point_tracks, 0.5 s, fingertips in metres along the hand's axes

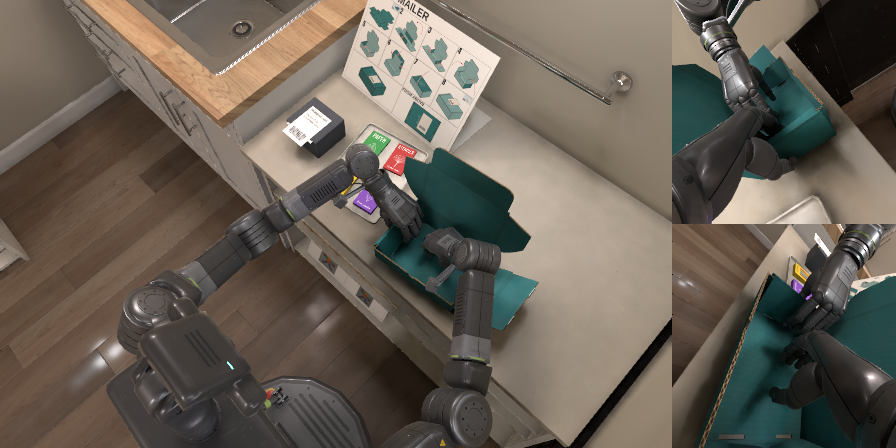R 250 90 1249, 20 44 88, -56 -69 47, 45, tips 15 17 125, 21 77 125, 4 77 125, -12 78 121, -27 79 109. L 157 20 1291, 17 50 85, -71 -53 46, 26, tips 16 -27 125, 21 -68 125, 4 -68 125, -13 -65 122, -28 -66 109. Base. Camera 1979, -9 -45 -89
0: (437.5, 239.9, 1.144)
1: (447.6, 270.1, 1.234)
2: (430.1, 250.7, 1.264)
3 thumb: (0.015, 0.017, 0.125)
4 index: (0.021, 0.077, 0.125)
5 middle: (0.004, 0.077, 0.125)
6 ring: (-0.012, 0.078, 0.121)
7 little: (-0.027, 0.079, 0.109)
10: (394.5, 205.7, 1.189)
11: (390.9, 226.3, 1.302)
12: (405.2, 236.2, 1.281)
13 thumb: (0.016, -0.027, 0.125)
14 index: (0.021, -0.068, 0.125)
15 middle: (0.004, -0.068, 0.125)
16 ring: (-0.013, -0.065, 0.122)
17 little: (-0.028, -0.066, 0.109)
base: (0.000, 0.000, 0.000)

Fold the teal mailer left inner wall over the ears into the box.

0: (436.6, 243.9, 1.160)
1: (447.1, 273.5, 1.249)
2: (429.7, 254.2, 1.280)
3 thumb: (0.014, 0.017, 0.125)
4 index: (0.020, 0.077, 0.125)
6 ring: (-0.012, 0.077, 0.121)
10: (397.8, 207.7, 1.189)
11: (391.5, 227.4, 1.302)
12: (405.5, 236.2, 1.286)
13 thumb: (0.016, -0.029, 0.124)
15 middle: (0.004, -0.066, 0.125)
16 ring: (-0.013, -0.064, 0.122)
17 little: (-0.028, -0.064, 0.109)
base: (0.000, 0.000, 0.001)
